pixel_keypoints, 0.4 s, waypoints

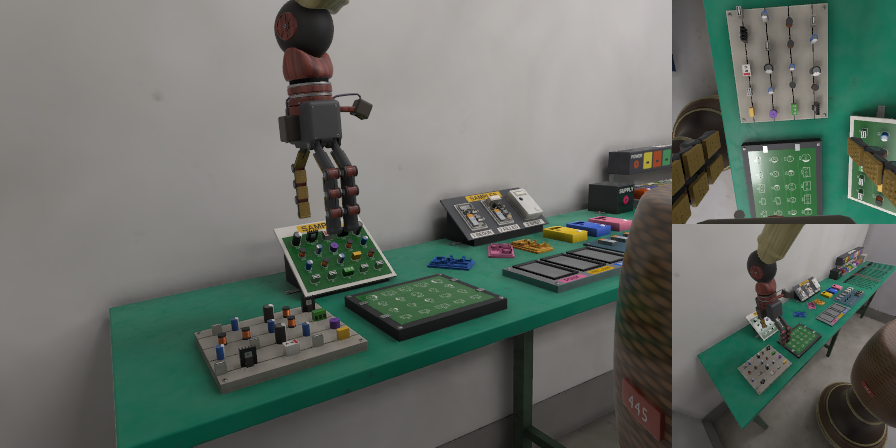R -21 1 706, 8 98 20, -42 -15 89, 132. Base. Camera 1111, -7 -98 -20

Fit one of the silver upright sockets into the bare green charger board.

R472386490500520489461496490 B500500500
